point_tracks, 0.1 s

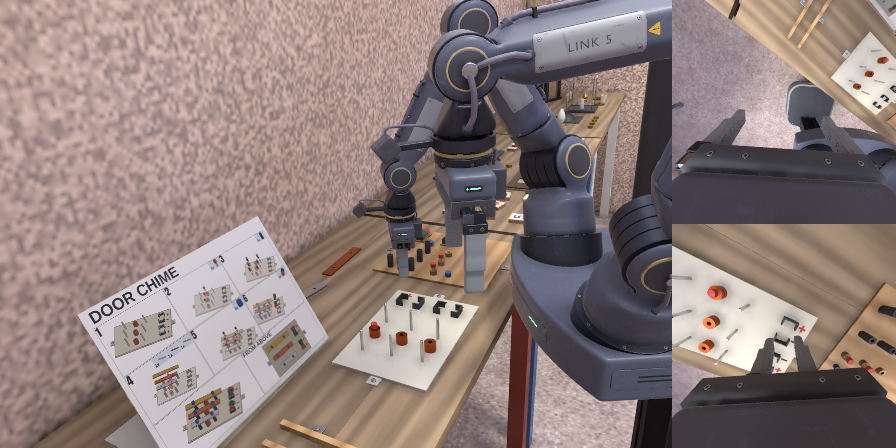R 149 99 1196, 9 92 37, 1 -38 93, 28. L 152 40 640, 9 92 38, 2 -38 92, 110. Base. Camera 651, -9 -92 -38
0: (399.2, 217.5, 1.151)
1: (402.7, 272.2, 1.174)
2: (400.5, 262.4, 1.219)
10: (461.9, 160.1, 0.595)
11: (452.2, 234.9, 0.700)
12: (474.0, 283.2, 0.580)
base: (0.000, 0.000, 0.000)

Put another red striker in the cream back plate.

0: (410.4, 209.1, 1.192)
1: (413.7, 262.1, 1.215)
2: (411.2, 252.9, 1.260)
10: (462.0, 159.8, 0.595)
11: (452.4, 234.9, 0.700)
12: (474.2, 282.9, 0.580)
